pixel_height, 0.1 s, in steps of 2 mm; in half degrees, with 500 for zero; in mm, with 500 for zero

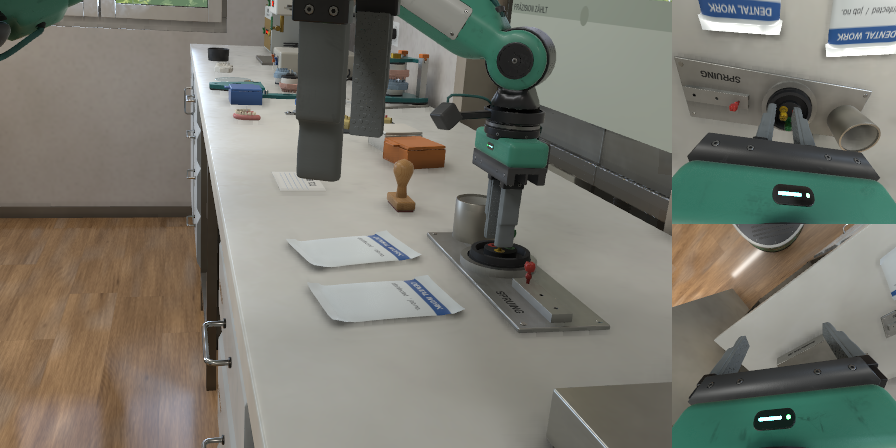R 10 80 419, 0 100 0, 23 0 97, 110. L 214 283 888, 0 100 -1, -18 1 98, 24. Camera 1234, 2 30 95, 100 -6 0

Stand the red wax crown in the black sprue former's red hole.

R346132577500500500500 L498232476
